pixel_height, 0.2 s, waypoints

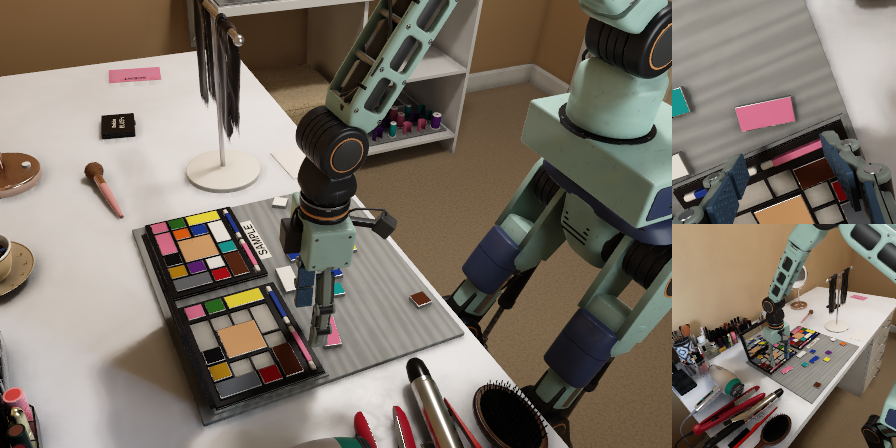R -2 664 654, -6 100 -2, 29 0 -96, 69. Base. Camera 732, 3 61 79, 100 -5 0

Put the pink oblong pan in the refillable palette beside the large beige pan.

R329308063501506496500 B500500500
